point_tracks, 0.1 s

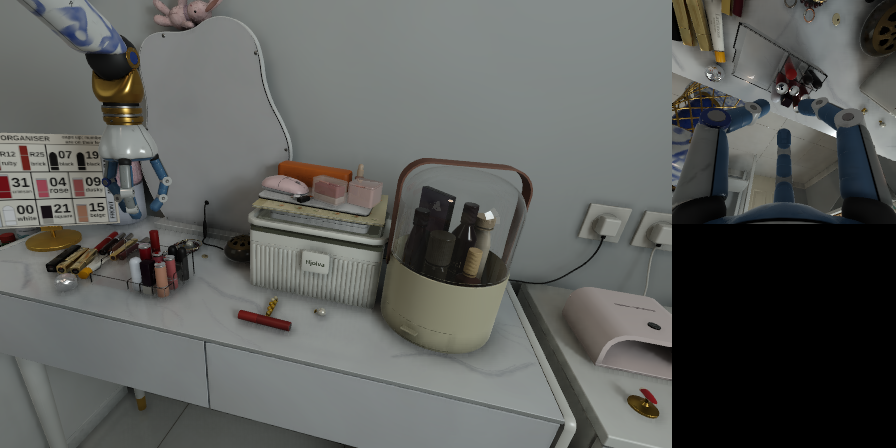R -367 -33 646, -4 94 35, 97 11 -21, 38, tips 0 -27 147, 23 13 147, -24 14 147. Base. Camera 419, 9 -92 -39
0: (126.7, 139.6, 0.604)
1: (124.7, 203.9, 0.652)
2: (151.3, 207.1, 0.640)
3: (0.000, -0.027, 0.147)
4: (0.023, 0.013, 0.147)
5: (-0.024, 0.014, 0.147)
base: (0.000, 0.000, 0.000)

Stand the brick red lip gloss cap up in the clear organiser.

0: (127.1, 140.5, 0.604)
1: (125.0, 204.6, 0.652)
2: (151.7, 207.9, 0.640)
5: (-0.023, 0.013, 0.147)
